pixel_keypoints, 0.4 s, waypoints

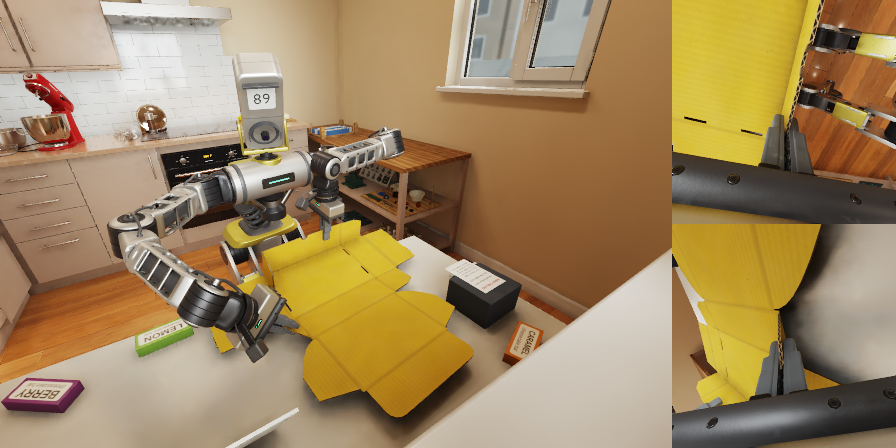R -93 213 628, 56 42 72, -52 85 -10, 2. L -32 31 861, -3 84 55, -57 -46 68, 3. Base. Camera 1309, -3 -89 -45

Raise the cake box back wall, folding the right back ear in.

R420593566460641512455651506 L489484537489538520491540526 B500500500
